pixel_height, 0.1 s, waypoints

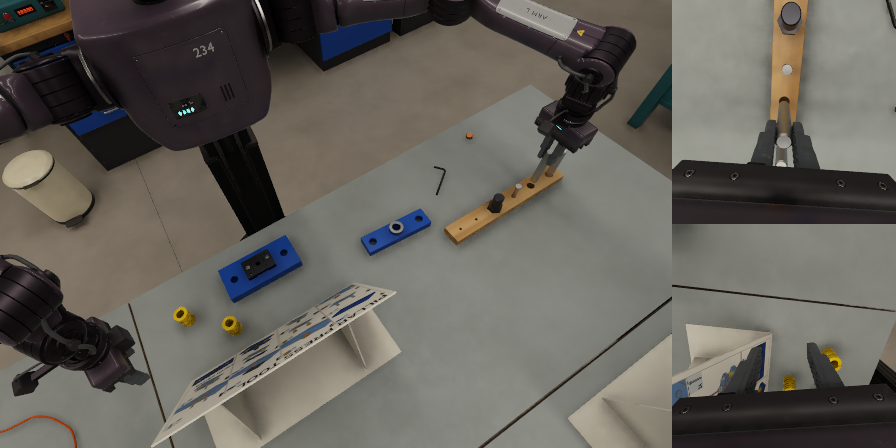R -431 688 143, 0 100 0, -68 0 74, 52. L 441 719 608, 0 100 0, -50 0 87, 17. Base. Camera 856, -7 85 53, 100 9 0

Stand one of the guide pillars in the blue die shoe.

R132365168500499500500 L549151151500501500483 B500500500
